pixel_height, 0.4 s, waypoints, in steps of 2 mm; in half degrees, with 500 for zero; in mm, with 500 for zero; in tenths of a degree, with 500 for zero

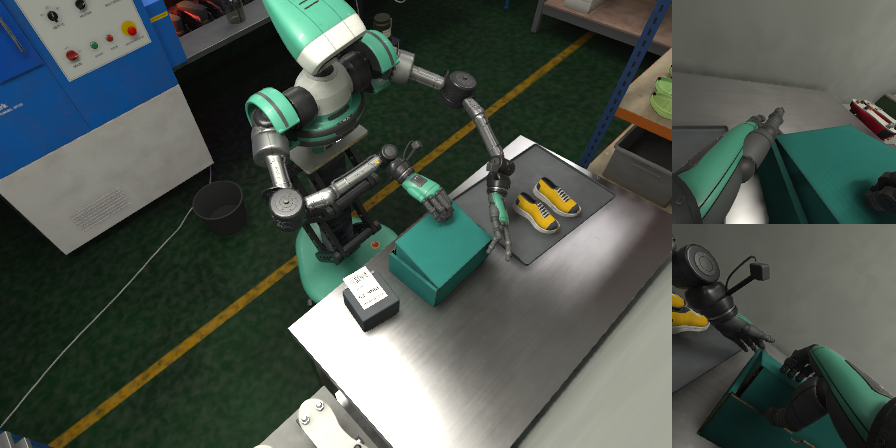R 201 1027 801, 35 87 -34, 61 -49 -62, 54, tips 15 13 125, 21 82 125, 4 81 125, -12 81 122, -28 82 109. L 304 1083 747, -72 56 -41, -54 -9 83, 11, tips 55 -104 74, 21 -106 124, 4 -153 102, -18 -145 98, -40 -123 85. Base. Camera 2065, -8 79 60, 100 10 0

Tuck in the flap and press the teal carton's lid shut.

R436211515525500526497t500500499i500498500m500499500 L475235491500500500499t500500500i500501500m500500500r500500500l500501500 B500500500
